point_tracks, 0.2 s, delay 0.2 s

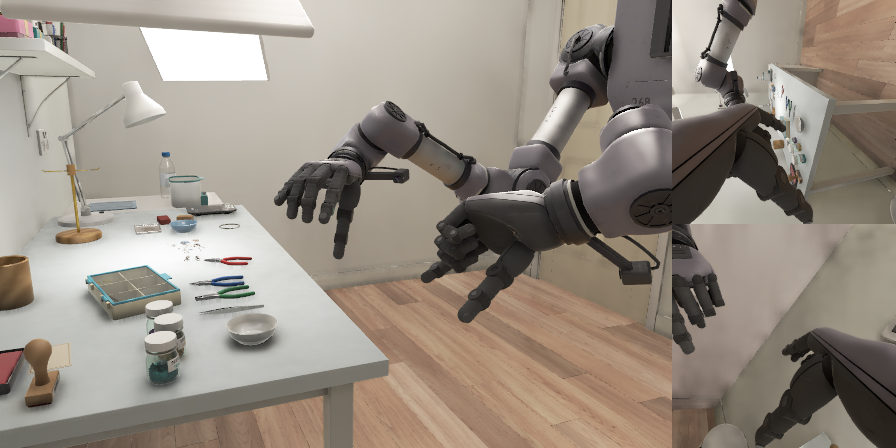R -10 13 659, -19 90 -40, -24 -43 -87, 96, tips 15 -12 123, 26 105 124, 5 106 125, -16 106 122, -40 102 103. L 120 71 556, -76 65 3, 21 29 -93, 71, tips 15 12 123, 26 -104 124, 5 -43 75, -11 -40 66, -27 -38 60. Base. Camera 1108, 0 -97 -23
0: (344.0, 155.4, 0.707)
1: (337.9, 249.7, 0.710)
2: (315.5, 212.8, 0.609)
3: (0.015, -0.012, 0.123)
4: (0.026, 0.105, 0.124)
5: (0.005, 0.106, 0.125)
6: (-0.016, 0.106, 0.122)
7: (-0.040, 0.102, 0.103)
10: (526.9, 216.5, 0.552)
11: (461.6, 305.0, 0.513)
12: (427.6, 271.3, 0.598)
13: (0.015, 0.012, 0.123)
14: (0.026, -0.104, 0.124)
15: (0.005, -0.043, 0.075)
16: (-0.011, -0.040, 0.066)
17: (-0.027, -0.038, 0.060)
base: (0.000, 0.000, 0.000)

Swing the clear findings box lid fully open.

0: (343.6, 155.3, 0.707)
1: (337.6, 249.6, 0.710)
2: (315.1, 212.8, 0.609)
10: (526.6, 216.4, 0.552)
11: (461.2, 305.0, 0.513)
12: (427.4, 271.3, 0.598)
15: (0.005, -0.044, 0.075)
base: (0.119, 0.000, 0.000)
